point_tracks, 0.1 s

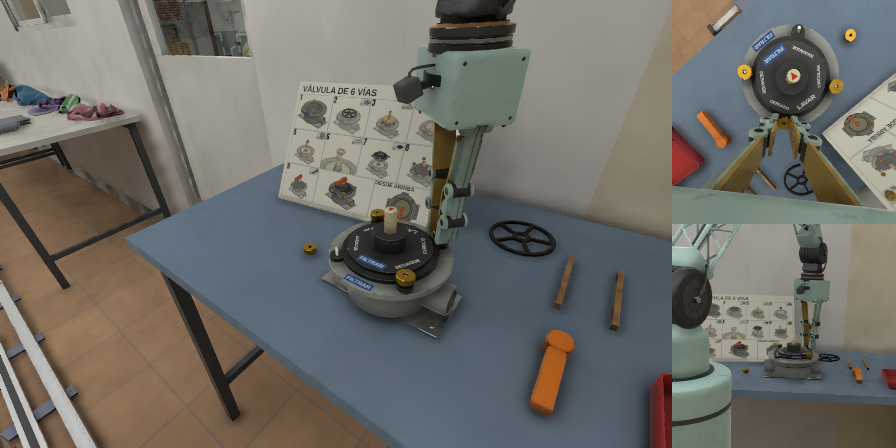R 165 -1 502, 6 84 54, -13 -53 84, 22. Base. Camera 406, -6 -84 -54
0: (452.9, 147.0, 0.437)
1: (447.8, 229.6, 0.485)
2: (436.8, 215.2, 0.520)
base: (0.000, 0.000, 0.000)

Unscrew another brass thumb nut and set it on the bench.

0: (453.3, 144.9, 0.435)
1: (447.5, 226.1, 0.487)
2: (437.5, 215.3, 0.514)
